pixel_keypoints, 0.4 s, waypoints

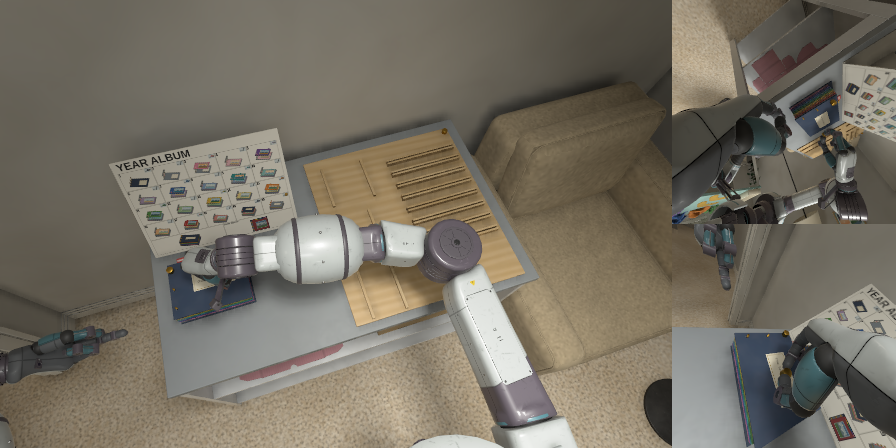R -314 140 1024, 1 44 90, -91 -36 18, 4, tips 25 40 133, 27 73 135, 9 56 78. L -526 250 889, 94 -34 -4, -18 -39 -90, 0, tips 44 -96 117, 40 -136 150, 8 -50 80. Base. Camera 1080, 0 -44 -90

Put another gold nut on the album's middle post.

R322562497343588499338584497t501505498i501495497m500500500 L214693500t500499500i500500500m500500500 B500500500
